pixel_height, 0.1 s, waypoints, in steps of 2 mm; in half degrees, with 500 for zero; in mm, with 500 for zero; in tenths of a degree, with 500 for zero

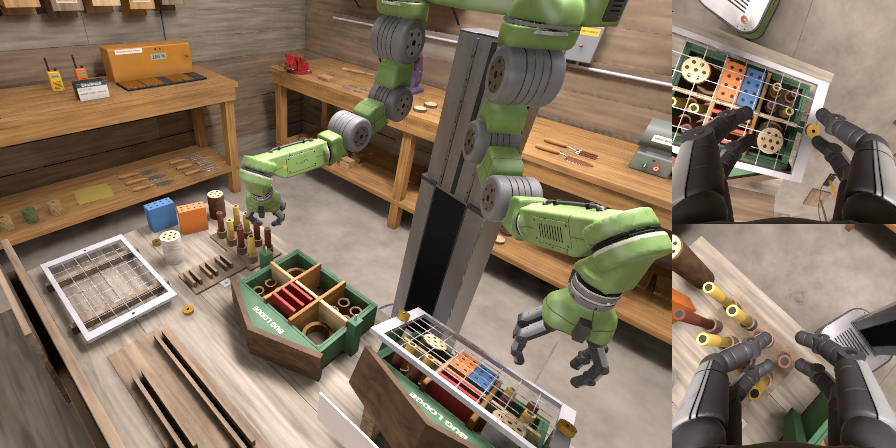R -162 645 935, -1 87 50, 100 0 2, 25, tips 18 -21 146, 18 21 147, -18 21 147, -18 -21 147. L 390 519 382, 0 100 0, 90 0 -44, 70, tips 19 43 147, 18 -43 147, -18 -43 147, -18 43 147. Base. Camera 1581, 4 57 82, 100 -7 0

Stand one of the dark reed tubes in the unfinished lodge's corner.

R266216468499500500501t500500500i500500500m500500500r500500500 L547359530500500500500t500500500i500500500m500500500r500500500 B500500500
